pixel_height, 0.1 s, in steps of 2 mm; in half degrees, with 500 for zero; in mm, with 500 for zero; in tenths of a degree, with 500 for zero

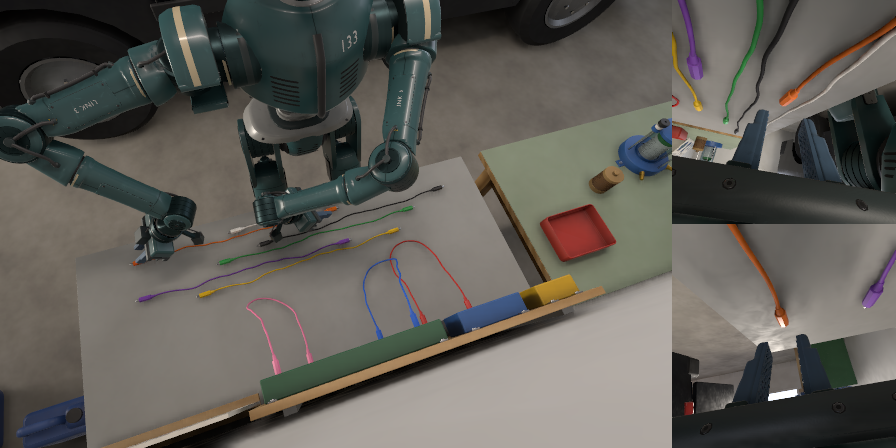R -443 905 293, -67 71 -22, 31 0 -95, 26. L 14 907 430, 61 70 38, -53 0 85, 32. Base. Camera 1760, 5 92 39, 100 -5 0

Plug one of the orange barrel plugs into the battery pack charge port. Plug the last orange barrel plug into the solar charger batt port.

R140253427 L322207426500500500500 B500500500
